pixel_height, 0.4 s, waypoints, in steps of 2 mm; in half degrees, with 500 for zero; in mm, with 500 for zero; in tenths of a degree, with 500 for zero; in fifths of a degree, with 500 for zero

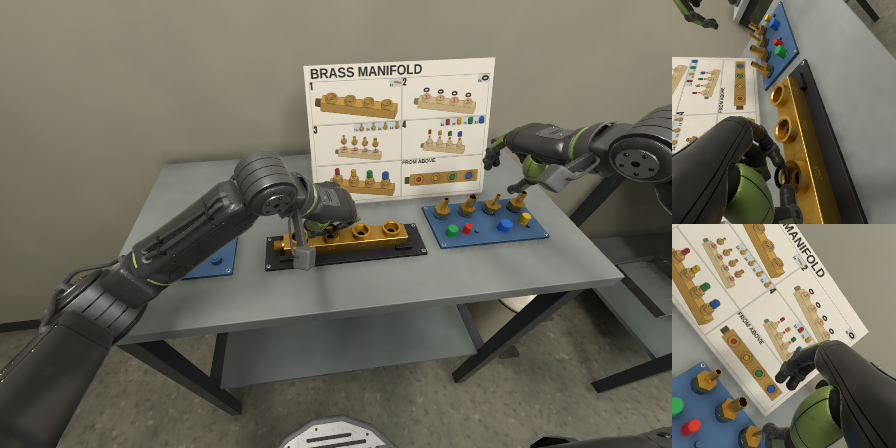R 312 320 418, 7 94 33, -39 -28 88, 44, tips 15 17 124, 24 76 125, 6 77 125, -10 41 66, -21 39 60. L -12 413 363, -13 94 32, -93 0 -37, 10, tips 17 -28 106, 18 -63 108, 6 -43 69, -10 -40 61, -21 -40 56. Base. Head -7 47. Camera 1346, 0 74 68, 100 0 0

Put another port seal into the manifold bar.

R502174513500500500501t500500500i500500500m500500500r500499500l501500500 L329231464500500500497t500498499i500504498m500500501r500500500l500500500 B500500500 E500500
